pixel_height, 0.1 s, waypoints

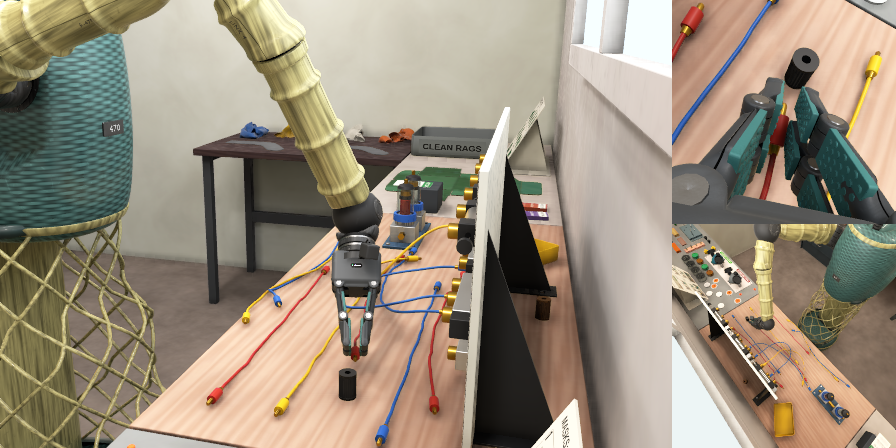R 33 469 991, -2 71 -70, -100 0 4, 13. Camera 527, 0 27 96, 100 0 0

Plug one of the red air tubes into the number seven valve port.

R351291118499470500487
